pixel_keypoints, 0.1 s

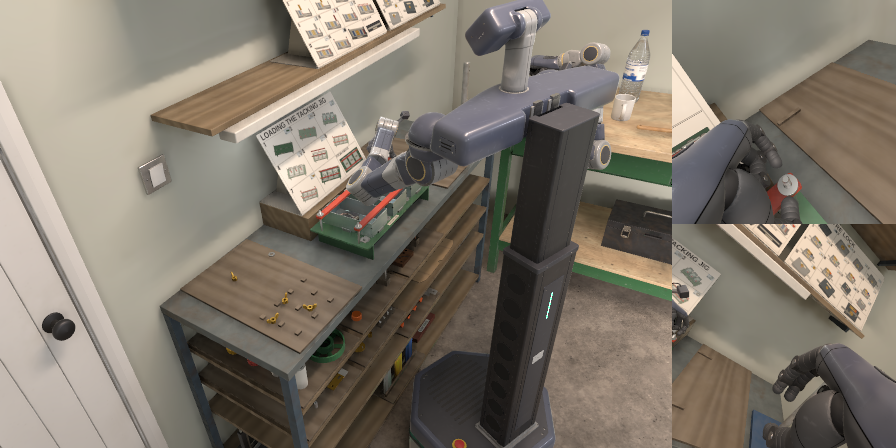R 630 -466 1712, -30 56 78, -69 -69 23, 30, tips 15 24 125, 24 69 125, 6 69 125, -10 40 66, -21 40 59. L 197 -257 1935, 40 59 70, 58 43 -69, 19, tips 17 -23 107, 17 -70 108, 7 -43 68, -10 -41 60, -21 -39 55. Base. Camera 1038, -7 -82 -57

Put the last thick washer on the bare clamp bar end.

R707249500692300499679284501t500499500i500500500m500500500r500500500l500500500 L540364500553399502548396498t500499499i500499500m500500504r500502504l500500502 B500500500
